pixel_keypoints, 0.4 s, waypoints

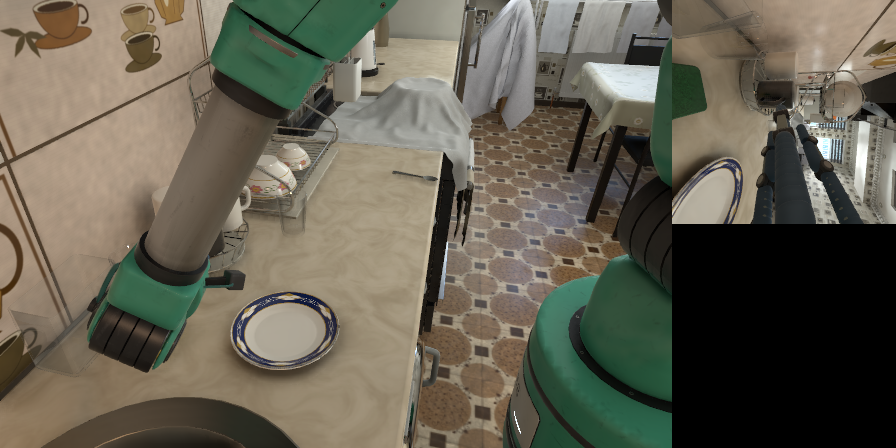R -245 40 794, -10 -23 97, -65 -72 -24, 41. Camera 607, 0 -85 -53

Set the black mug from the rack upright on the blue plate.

R350614602371568579351536567
